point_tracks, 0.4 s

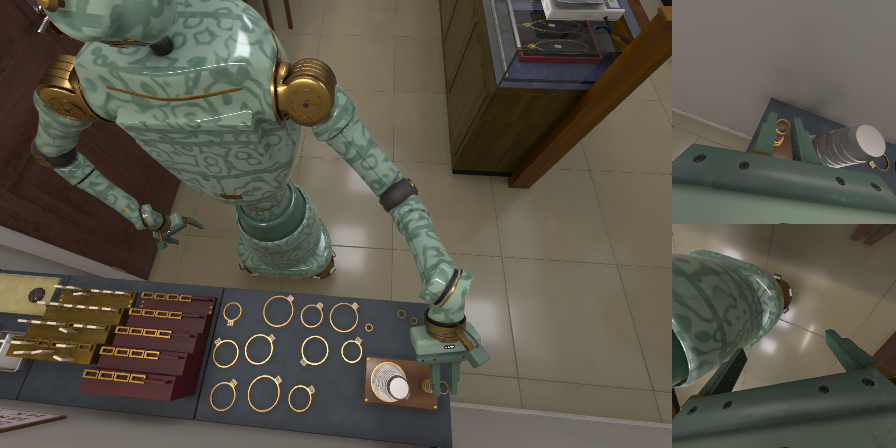R -591 40 1213, 27 31 91, -86 51 9, 110. L 202 304 568, 9 96 28, -100 10 0, 20. Base. Camera 1650, -4 -40 -92
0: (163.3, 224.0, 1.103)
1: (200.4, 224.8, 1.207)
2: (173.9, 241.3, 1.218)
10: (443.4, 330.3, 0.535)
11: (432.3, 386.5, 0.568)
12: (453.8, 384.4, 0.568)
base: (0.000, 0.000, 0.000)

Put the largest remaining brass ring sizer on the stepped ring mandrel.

10: (439.4, 333.5, 0.550)
11: (430.3, 387.8, 0.583)
12: (448.2, 386.1, 0.583)
